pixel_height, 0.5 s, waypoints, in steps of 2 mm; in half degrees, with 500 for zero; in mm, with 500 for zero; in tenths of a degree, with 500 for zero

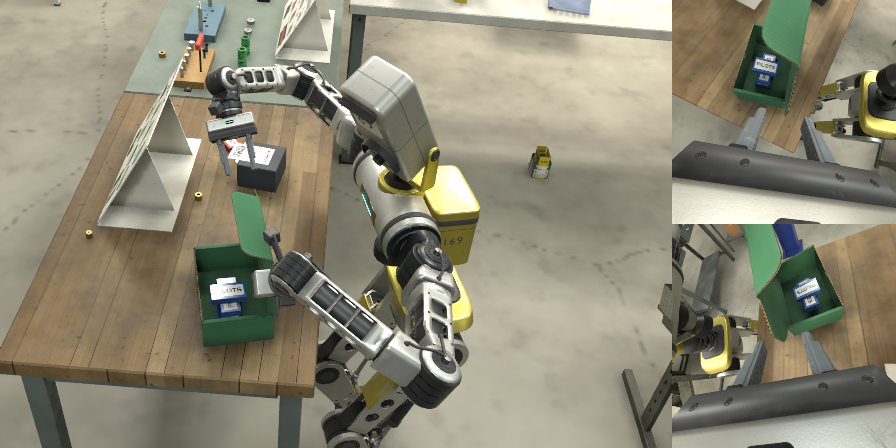R -146 1105 1491, 26 71 -66, -96 23 -14, 50. L -38 1095 1090, -15 78 60, 97 2 22, 50. Base. Camera 2199, 5 65 76, 100 -7 0

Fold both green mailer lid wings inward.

R248165552505490530500 L276287552500500500500 B500500500
